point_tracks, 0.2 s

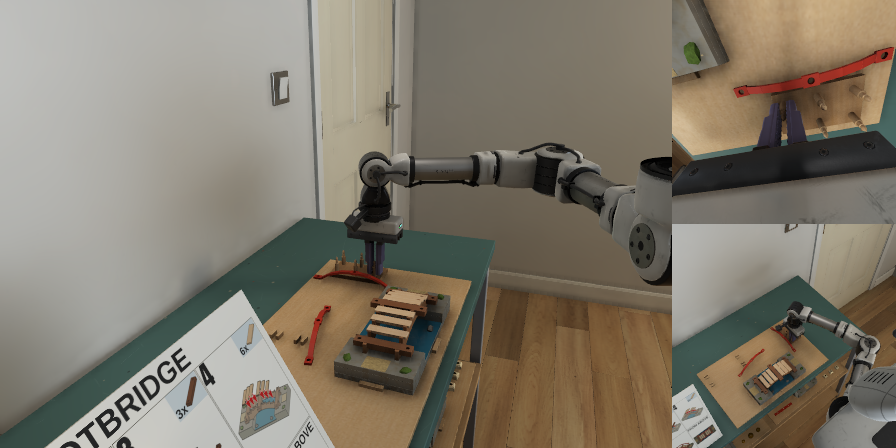R 86 97 1136, 3 94 35, -92 -11 38, 9. Base. Camera 529, -3 -94 -35
0: (374.0, 215.9, 1.094)
1: (380.1, 268.0, 1.130)
2: (367.9, 266.1, 1.141)
base: (0.000, 0.000, 0.000)

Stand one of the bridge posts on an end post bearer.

0: (374.3, 209.5, 1.087)
1: (380.0, 262.1, 1.124)
2: (368.4, 260.3, 1.134)
